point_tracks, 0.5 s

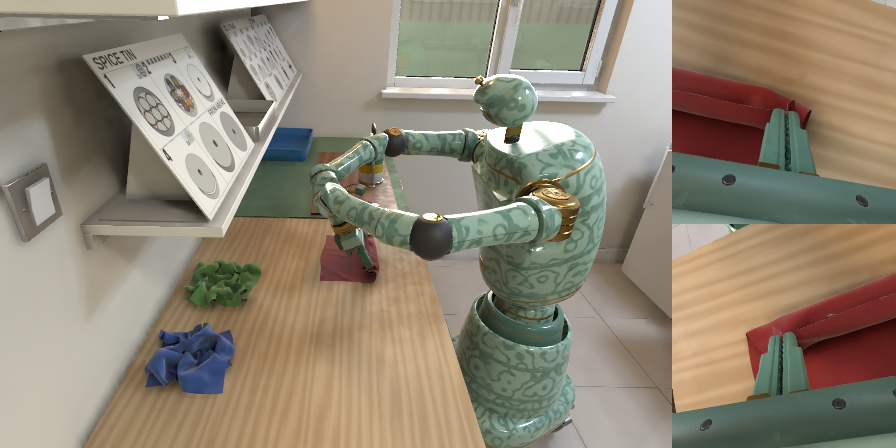R 81 26 1301, 57 73 37, -12 52 -84, 2. L 86 105 1147, 46 78 43, 0 49 -87, 2. Base. Camera 676, 2 -88 -47
0: (339.4, 202.0, 1.256)
1: (361.9, 229.6, 1.310)
2: (361.4, 233.5, 1.292)
10: (347.2, 227.4, 1.095)
11: (367.4, 264.2, 1.137)
12: (366.8, 259.6, 1.156)
base: (0.000, 0.000, 0.000)

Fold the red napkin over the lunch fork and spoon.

0: (339.0, 202.5, 1.257)
1: (361.4, 230.1, 1.311)
2: (360.9, 233.7, 1.294)
10: (346.8, 227.7, 1.094)
11: (367.0, 264.9, 1.135)
12: (366.3, 259.7, 1.157)
